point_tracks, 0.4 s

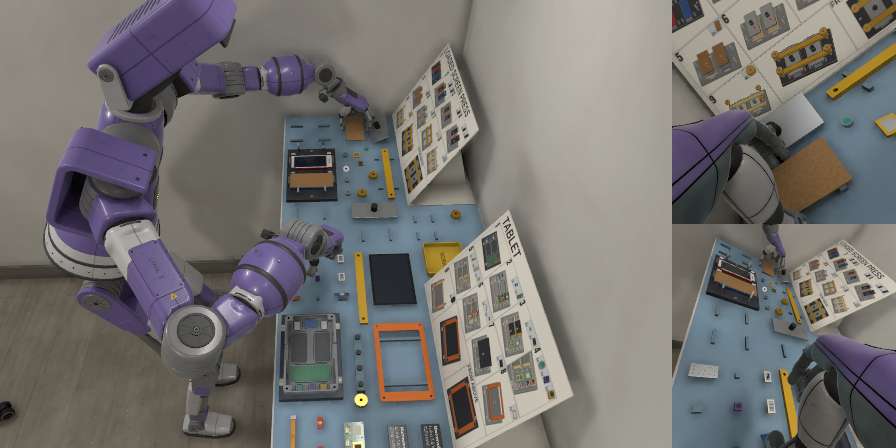R -32 86 1268, -1 67 74, 47 -65 60, 36, tips 15 11 112, 15 82 114, 6 43 74, -10 40 66. L 63 -313 1782, 0 68 74, -100 3 -2, 58, tips 15 -9 124, 24 -83 125, 6 -81 125, -10 -41 66. Base. Camera 1112, 0 -68 -74
0: (320.3, 225.2, 1.179)
1: (314.9, 268.9, 1.251)
2: (326.9, 252.0, 1.285)
3: (0.015, 0.011, 0.112)
4: (0.015, 0.082, 0.114)
5: (0.006, 0.043, 0.074)
6: (-0.010, 0.040, 0.066)
10: (355.5, 94.4, 1.693)
11: (342.4, 126.3, 1.781)
12: (366.6, 125.7, 1.783)
13: (0.015, -0.009, 0.124)
14: (0.024, -0.083, 0.125)
15: (0.006, -0.081, 0.125)
16: (-0.010, -0.041, 0.066)
base: (0.000, 0.000, 0.000)

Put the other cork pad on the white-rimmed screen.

0: (320.4, 225.2, 1.179)
1: (315.0, 268.8, 1.251)
2: (326.9, 251.9, 1.285)
4: (0.015, 0.082, 0.113)
6: (-0.010, 0.040, 0.065)
10: (355.3, 95.0, 1.695)
11: (344.8, 126.7, 1.782)
12: (363.8, 126.3, 1.783)
13: (0.016, -0.017, 0.124)
14: (0.024, -0.078, 0.125)
15: (0.006, -0.078, 0.125)
16: (-0.010, -0.041, 0.065)
